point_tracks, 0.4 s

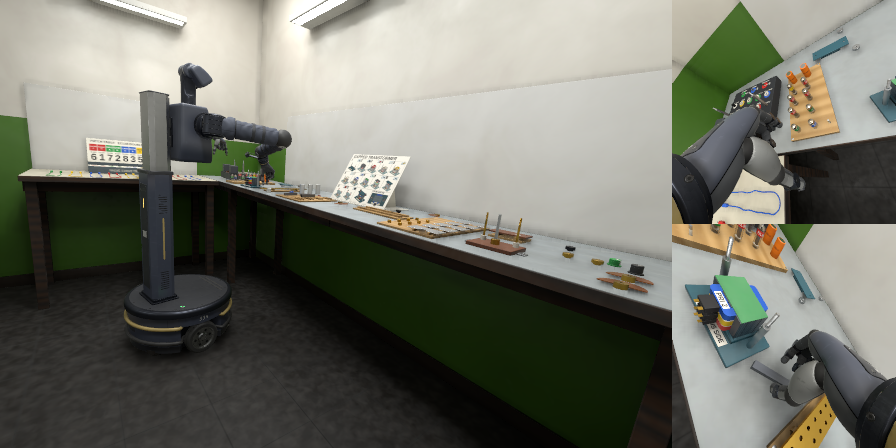R -460 -268 2006, -8 98 20, 22 -18 96, 22, tips 15 21 125, 15 72 126, 6 43 74, -10 40 66, -21 39 59. L -811 -497 2164, -8 98 19, -52 12 -84, 62, tips 15 5 125, 15 -99 126, 6 -44 74, -10 -40 66, -21 -39 60. Base. Camera 1025, 8 -98 -19
0: (264.9, 163.1, 1.982)
1: (262.8, 182.0, 1.986)
2: (265.6, 181.7, 2.026)
3: (0.015, 0.021, 0.125)
4: (0.015, 0.072, 0.126)
5: (0.006, 0.043, 0.074)
6: (-0.010, 0.040, 0.066)
7: (-0.021, 0.039, 0.059)
10: (219.6, 134.6, 2.141)
11: (214.5, 151.8, 2.129)
12: (224.3, 152.6, 2.198)
13: (0.015, 0.005, 0.125)
14: (0.015, -0.099, 0.126)
15: (0.006, -0.044, 0.074)
16: (-0.010, -0.040, 0.066)
17: (-0.021, -0.039, 0.060)
base: (0.000, 0.000, 0.000)

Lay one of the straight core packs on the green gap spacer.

0: (264.7, 167.1, 1.988)
1: (262.8, 185.9, 1.992)
2: (265.6, 185.5, 2.032)
4: (0.015, 0.073, 0.125)
5: (0.006, 0.044, 0.074)
7: (-0.021, 0.039, 0.060)
10: (219.6, 134.6, 2.141)
11: (214.6, 151.8, 2.130)
12: (224.3, 152.6, 2.198)
14: (0.015, -0.099, 0.125)
